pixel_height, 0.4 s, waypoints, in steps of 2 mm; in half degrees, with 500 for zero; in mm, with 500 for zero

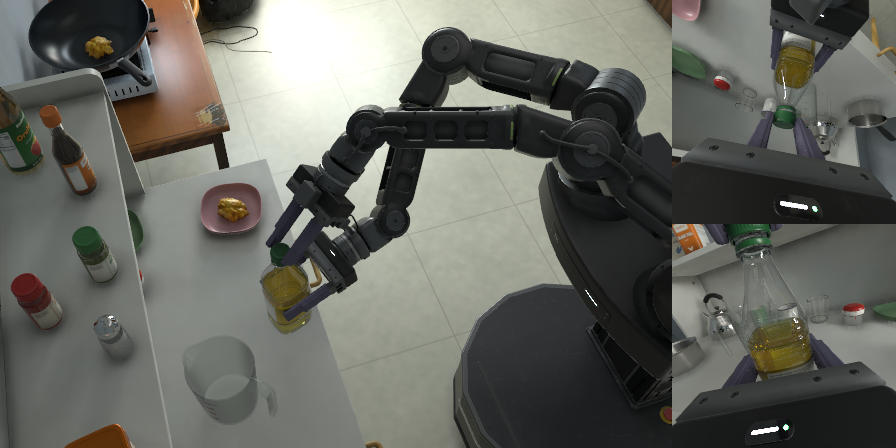R -125 1193 668, -81 17 -56, -56 0 83, 72. L -108 1045 680, -57 70 -44, 61 0 -79, 35. Camera 2048, -1 82 57, 100 1 0

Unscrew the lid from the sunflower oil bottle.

R277297427500501500494 L281249501499500500515
